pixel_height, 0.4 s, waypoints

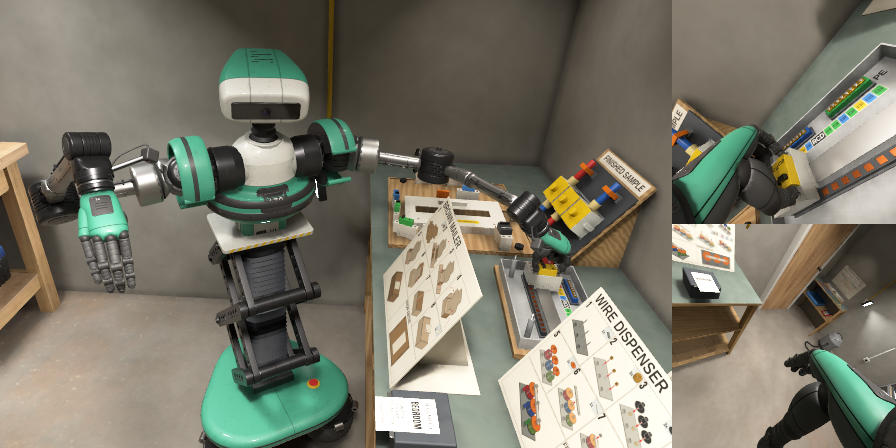R -373 517 745, 0 100 0, 45 0 -89, 96, tips 15 -12 123, 21 106 124, 4 106 125, -13 107 122, -28 104 102. L 577 728 1075, 4 97 22, -100 2 9, 24, tips 12 -20 124, 15 -74 126, 7 -45 63, -11 -43 56, -22 -42 51. Base. Camera 826, 1 49 87, 100 -3 0

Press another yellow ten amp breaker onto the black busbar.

R122264310 L546271091500500500485t502485497i502515497m500500500r500500500l500500500 B500500500
